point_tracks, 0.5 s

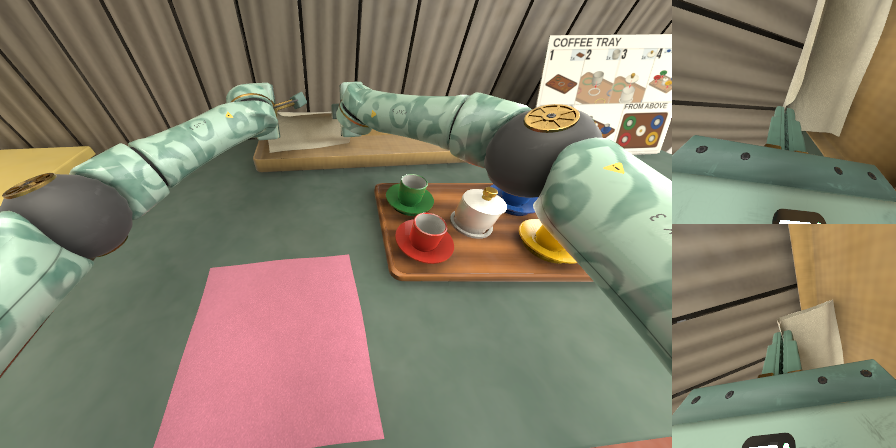R 26 -308 614, -9 -43 90, 4 90 44, 2. L -169 -295 596, -8 -44 89, 5 89 44, 2. Base. Head -6 46. Camera 342, 0 -70 -72
0: (351.6, 109.7, 0.506)
1: (344.5, 106.2, 0.609)
2: (344.7, 115.2, 0.619)
10: (261.9, 111.9, 0.489)
11: (272.3, 116.6, 0.601)
12: (270.8, 107.4, 0.591)
base: (0.000, 0.000, 0.000)
head: (-0.099, 0.801)

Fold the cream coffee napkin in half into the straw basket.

0: (350.8, 110.3, 0.509)
1: (344.1, 108.7, 0.614)
2: (343.9, 118.1, 0.624)
10: (262.1, 107.0, 0.490)
11: (272.0, 110.8, 0.601)
12: (270.9, 100.8, 0.590)
head: (-0.098, 0.801)
